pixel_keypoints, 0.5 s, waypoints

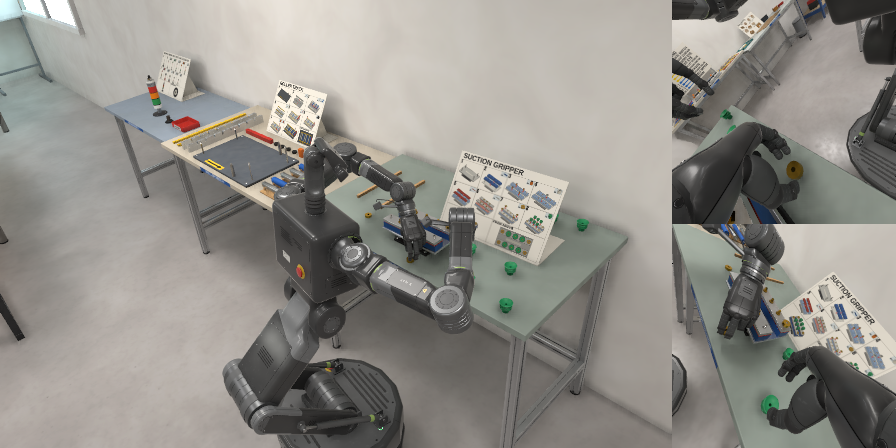R 385 89 1715, 10 83 55, 22 -56 80, 47, tips 15 16 125, 24 77 126, 6 77 126, -10 40 66, -21 39 59. L 264 104 1920, 11 83 55, -21 -52 83, 39, tips 15 -19 124, 23 -73 125, 6 -74 125, -10 -40 66, -22 -39 60. Base. Camera 2066, -11 -83 -55

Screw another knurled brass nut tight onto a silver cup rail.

R619493500618550498619530502t500499500i500500500m500500500r500500500l500500500 L570508507570544503574554510t500493500i500509500m500509500r500500499l501500500 B500500500
